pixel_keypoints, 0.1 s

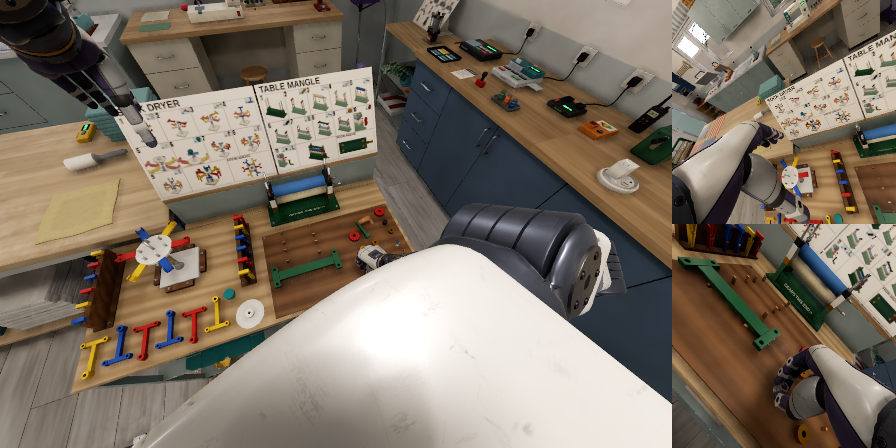R 102 154 784, 0 54 84, -55 -70 45, 7, tips 15 36 124, 24 58 125, 7 58 125, -10 40 62, -21 39 56. L -317 -165 360, 0 54 84, 63 66 -42, 96, tips 15 12 123, 21 -106 124, 4 -106 125, -13 -107 122, -28 -104 102. Base. Head -39 57. Camera 782, 0 -54 -84

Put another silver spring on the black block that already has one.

R527528470524556476522550471t501508497i499495499m500496498r500500497l500501499 L227202501 B500500500 E500500
